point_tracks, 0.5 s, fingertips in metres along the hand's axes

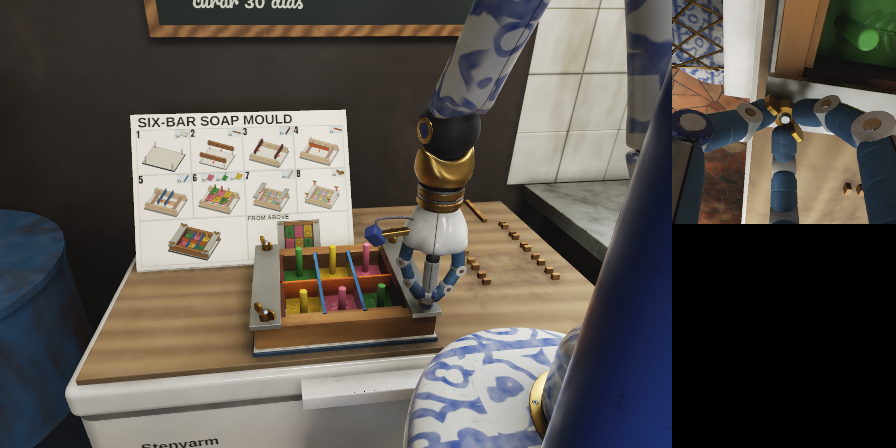R 135 105 653, 0 88 47, 23 -45 86, 11, tips 0 -14 145, 13 8 145, -9 5 144. Base. Camera 1336, 1 -89 -46
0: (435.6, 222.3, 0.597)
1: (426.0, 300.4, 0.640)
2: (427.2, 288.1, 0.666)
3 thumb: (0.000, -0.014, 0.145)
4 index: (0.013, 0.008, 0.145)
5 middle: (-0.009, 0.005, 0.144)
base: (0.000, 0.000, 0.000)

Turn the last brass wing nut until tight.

0: (435.2, 222.9, 0.596)
1: (419.9, 295.5, 0.650)
2: (432.7, 294.0, 0.654)
3 thumb: (0.000, -0.006, 0.141)
4 index: (0.001, 0.000, 0.138)
5 middle: (-0.002, 0.001, 0.140)
